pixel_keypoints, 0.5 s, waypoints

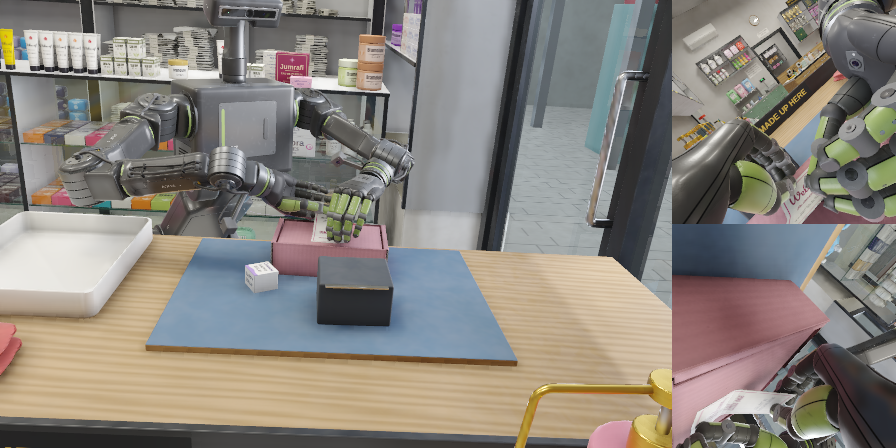R -19 -25 1157, 97 22 3, -7 18 98, 1, tips 15 39 124, 21 52 125, 4 58 124, -12 52 121, -28 53 109. L 1 21 1091, -30 95 -12, 35 23 91, 0, tips 16 -43 122, 21 -57 126, 4 -58 125, -13 -58 121, -27 -60 109. Base. Camera 1357, 6 -93 -35

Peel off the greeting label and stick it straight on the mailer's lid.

R431460500490477492489483508t500492500i499517499m500506501r500512501l500513500 L518433502503524513496518493t497524505i500500500m500500500r500500500l500500500 B500500500
